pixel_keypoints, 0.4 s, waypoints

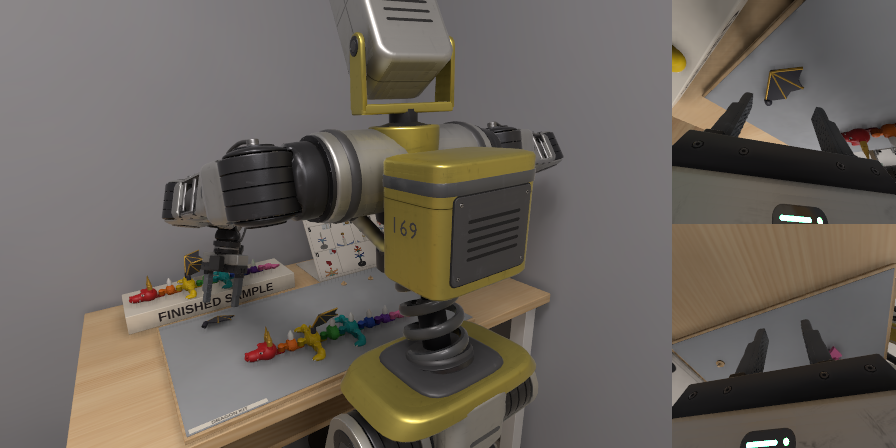R 247 131 1080, 4 96 27, 41 23 -88, 44. L -298 196 984, -9 99 -8, 93 5 -36, 78. Base. Camera 516, -4 -96 -27

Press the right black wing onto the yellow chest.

R586507500579562500592573500 L390545501401618501370610501 B500500500
